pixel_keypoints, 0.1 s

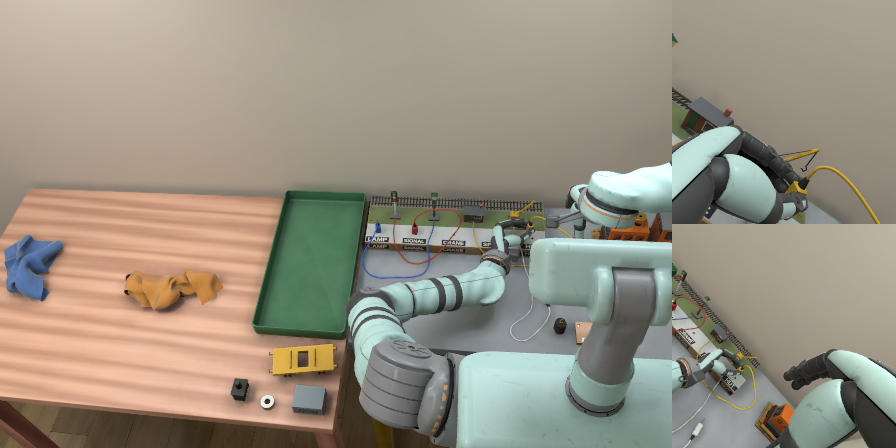R 413 2 1128, 11 64 76, 11 -77 63, 81, tips 13 -10 103, 18 89 104, 3 90 105. L 426 8 1455, 91 -27 32, 42 67 -62, 8, tips 13 -29 104, 18 -49 106, 4 -50 105. Camera 1236, -11 -63 -77

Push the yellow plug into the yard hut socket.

R749429500 L644527500692509502686500499t501493498i500505498m500502499
